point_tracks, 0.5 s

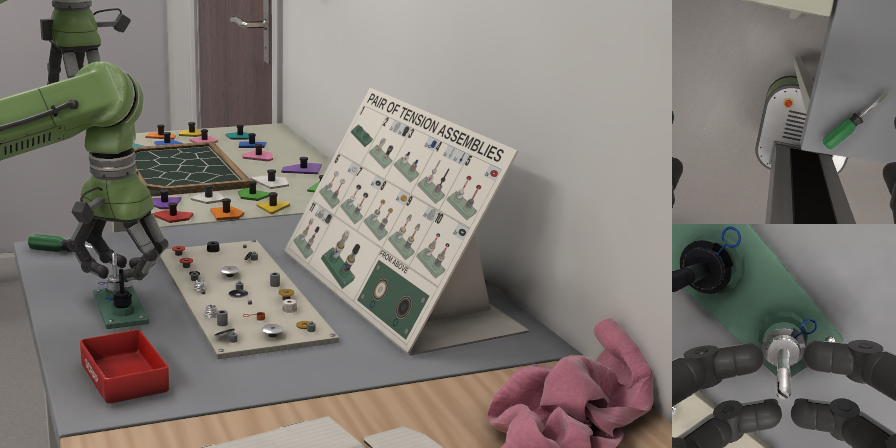R -292 70 1495, 0 92 38, -94 -12 31, 21, tips 18 -18 130, 18 18 130, -18 11 130, -18 -10 130. L -407 -189 1721, -2 95 32, 48 29 -83, 126, tips 18 74 147, 18 -74 147, -18 -74 147, -18 74 147. Base. Camera 587, 2 -95 -32
0: (114.3, 192.1, 1.449)
1: (134.6, 276.1, 1.489)
2: (108.4, 272.1, 1.501)
3: (0.018, -0.018, 0.130)
4: (0.018, 0.018, 0.130)
5: (-0.018, 0.011, 0.130)
6: (-0.018, -0.010, 0.130)
10: (72.3, 26.2, 1.682)
11: (90.2, 112.5, 1.661)
12: (63.8, 93.7, 1.782)
13: (0.018, 0.074, 0.147)
14: (0.018, -0.074, 0.147)
15: (-0.018, -0.074, 0.147)
16: (-0.018, 0.074, 0.147)
base: (0.000, 0.000, 0.000)

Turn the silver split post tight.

0: (105.7, 192.4, 1.446)
1: (119.9, 271.3, 1.504)
2: (94.4, 278.3, 1.478)
4: (0.018, 0.017, 0.130)
5: (-0.018, 0.017, 0.130)
6: (-0.018, -0.017, 0.130)
10: (72.0, 26.1, 1.682)
11: (90.0, 112.5, 1.660)
12: (63.6, 93.6, 1.781)
